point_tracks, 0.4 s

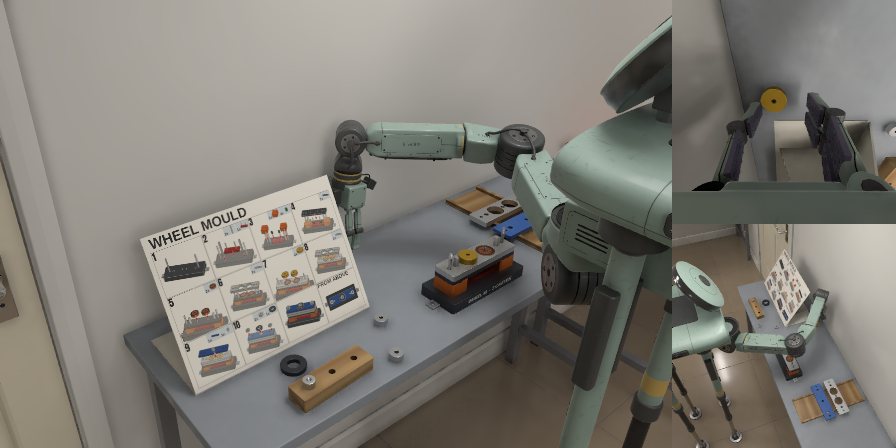R 13 33 1514, -8 90 44, 63 38 -67, 56. Base. Camera 865, 0 -86 -50
0: (344.9, 190.1, 1.461)
1: (330.4, 230.6, 1.539)
2: (351.0, 243.5, 1.488)
base: (0.000, 0.000, 0.000)

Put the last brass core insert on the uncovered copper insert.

0: (337.2, 199.2, 1.479)
1: (323.0, 238.3, 1.558)
2: (343.0, 251.6, 1.507)
